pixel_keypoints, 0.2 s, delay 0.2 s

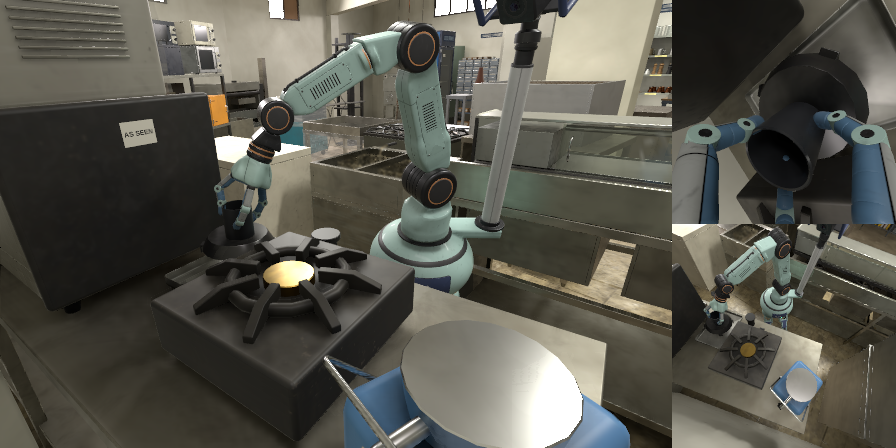R -237 -18 877, -41 87 26, 90 44 -5, 62, tips 0 -33 145, 37 24 146, -34 22 146. Camera 462, -3 -92 -39

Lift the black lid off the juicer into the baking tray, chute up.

R416429511386488510411506511t499505499i471492491m535489485
